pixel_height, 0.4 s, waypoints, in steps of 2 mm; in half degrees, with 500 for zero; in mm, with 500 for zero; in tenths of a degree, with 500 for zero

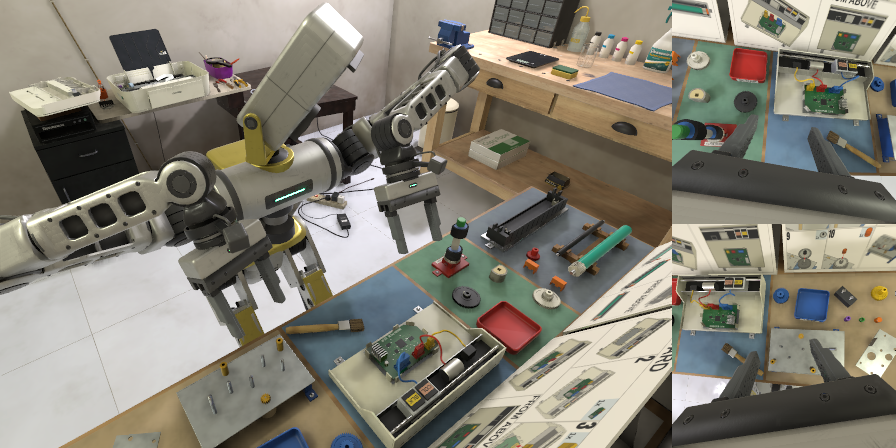R -107 464 385, 37 88 -29, -62 0 -79, 70. L 165 508 594, 28 82 -51, -88 0 -48, 70. Base. Camera 1503, 1 62 78, 100 -1 0

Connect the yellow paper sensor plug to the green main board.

done
